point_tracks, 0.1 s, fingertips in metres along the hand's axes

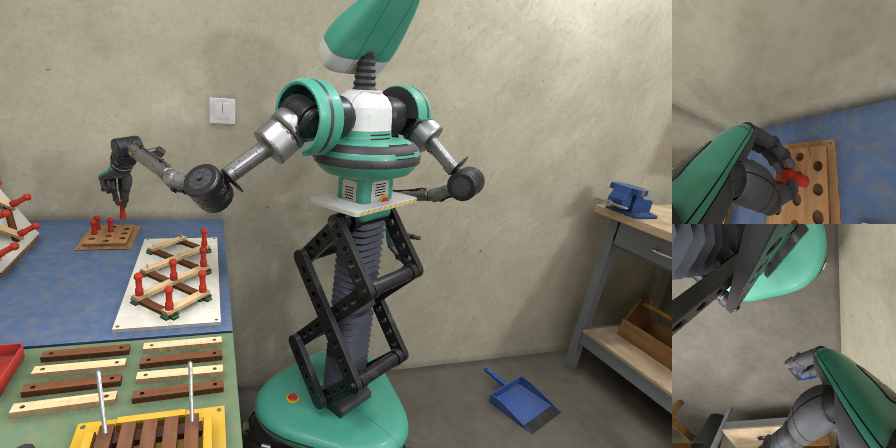R 270 95 1517, 77 51 -39, -26 80 54, 96, tips 15 -12 123, 21 106 124, 4 106 125, -13 107 122, -28 104 102. L -663 -69 1320, -11 94 34, 71 31 -63, 12, tips 15 -32 124, 23 -59 125, 6 -60 125, -10 -43 56, -22 -42 51. Base. Camera 557, 9 -94 -34
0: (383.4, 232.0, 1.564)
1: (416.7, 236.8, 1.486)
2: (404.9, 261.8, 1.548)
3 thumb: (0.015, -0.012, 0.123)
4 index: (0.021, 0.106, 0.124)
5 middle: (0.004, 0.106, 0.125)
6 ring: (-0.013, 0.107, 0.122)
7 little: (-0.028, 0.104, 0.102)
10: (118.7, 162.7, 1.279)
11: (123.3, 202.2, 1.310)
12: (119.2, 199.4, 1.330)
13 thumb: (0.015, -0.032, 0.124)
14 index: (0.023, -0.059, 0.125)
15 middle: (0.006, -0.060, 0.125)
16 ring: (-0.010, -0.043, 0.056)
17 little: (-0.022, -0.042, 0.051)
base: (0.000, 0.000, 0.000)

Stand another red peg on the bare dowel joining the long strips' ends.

0: (383.4, 232.0, 1.563)
1: (416.7, 236.8, 1.486)
2: (405.0, 261.8, 1.548)
10: (127.0, 167.0, 1.243)
11: (131.0, 206.9, 1.277)
12: (128.4, 205.1, 1.290)
13 thumb: (0.016, -0.046, 0.120)
14 index: (0.022, -0.054, 0.123)
15 middle: (0.006, -0.053, 0.122)
17 little: (-0.021, -0.041, 0.051)
